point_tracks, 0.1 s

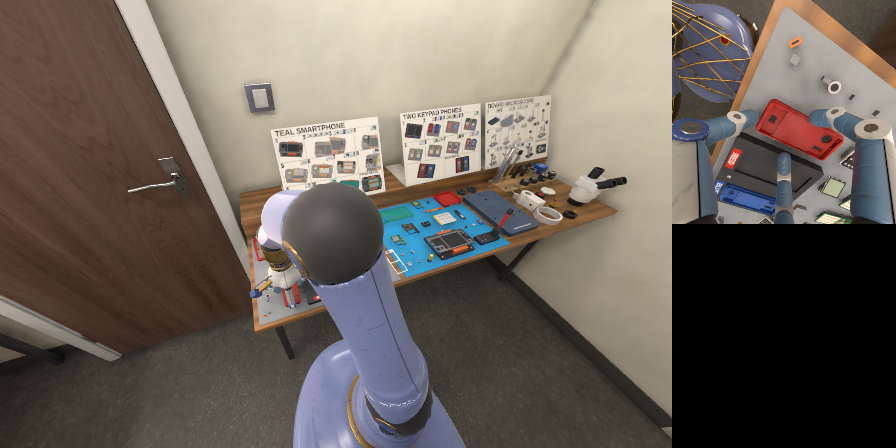R -139 209 683, 1 72 69, -33 -65 69, 64, tips 0 -40 142, 34 20 142, -34 20 142. Base. Camera 647, 0 -72 -69
0: (282.5, 268.5, 0.601)
1: (292.1, 303.8, 0.655)
2: (286.8, 280.2, 0.712)
3: (0.000, -0.040, 0.142)
4: (0.034, 0.020, 0.142)
5: (-0.034, 0.020, 0.142)
base: (0.000, 0.000, 0.000)

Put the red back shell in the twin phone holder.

0: (282.4, 271.4, 0.608)
1: (291.9, 306.0, 0.662)
2: (286.7, 282.6, 0.720)
3: (0.000, -0.039, 0.141)
4: (0.034, 0.020, 0.141)
